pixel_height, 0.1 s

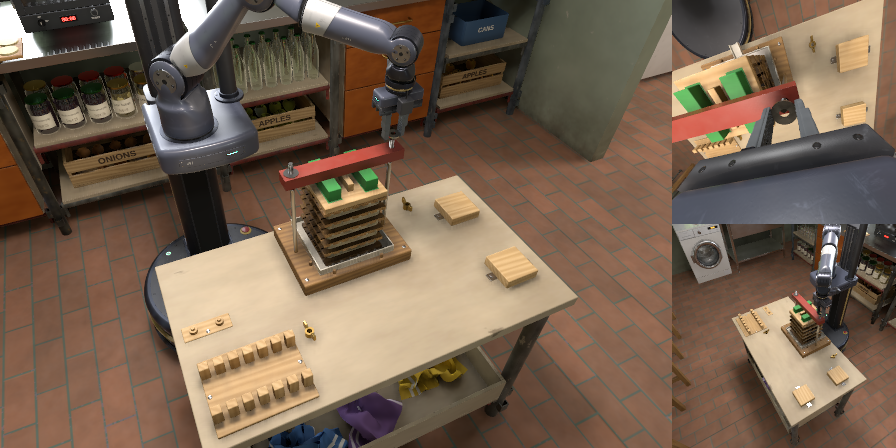R 150 699 1040, -2 100 4, 91 0 42, 33. Base. Camera 1055, 1 70 71, 100 -1 0

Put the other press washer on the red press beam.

R392132353500500500467 B500500500
